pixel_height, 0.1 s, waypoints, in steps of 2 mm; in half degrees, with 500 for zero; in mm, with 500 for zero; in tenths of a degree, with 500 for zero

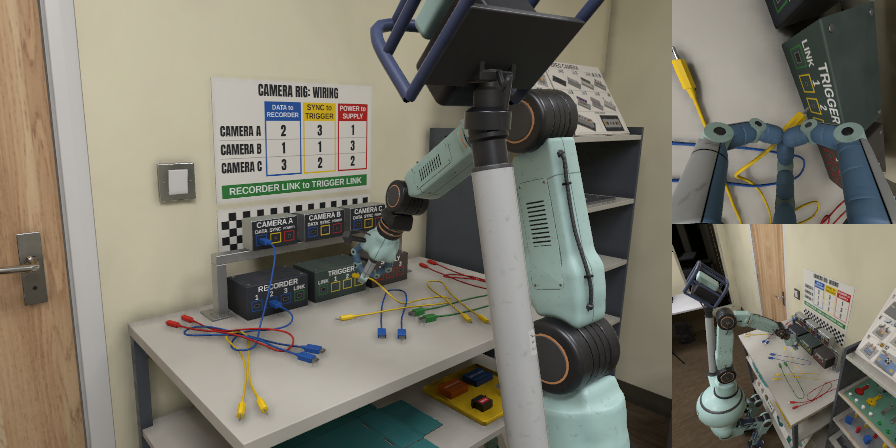R 66 373 1200, -36 84 40, 29 -31 91, 2, tips 0 -9 133, 6 4 129, -8 6 133. Base. Camera 1296, 0 20 98, 100 0 0

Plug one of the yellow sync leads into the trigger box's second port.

R363280454504516509498t500504497i499500500m507495495 B500500500
